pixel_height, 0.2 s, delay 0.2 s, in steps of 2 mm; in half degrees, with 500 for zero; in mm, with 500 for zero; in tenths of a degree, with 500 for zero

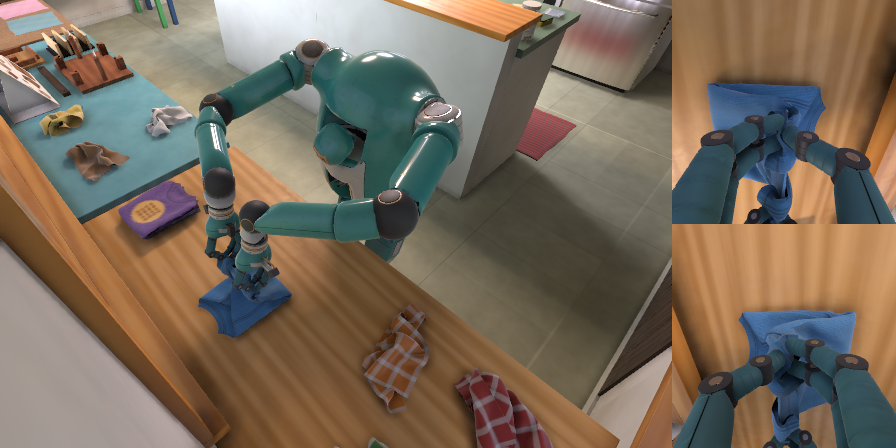R -300 855 652, -11 98 -17, 70 20 68, 0, tips 0 -6 142, 12 9 145, -12 8 144. L -215 855 557, -18 98 -11, -71 -21 -68, 0, tips 0 7 142, 12 -7 144, -12 -7 145. Base. Camera 1761, 0 74 67, 100 0 0

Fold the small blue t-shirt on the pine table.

R217266443493500507500t500519488i500482491m500483491 L243297443494500506500t500480488i500517491m500517491
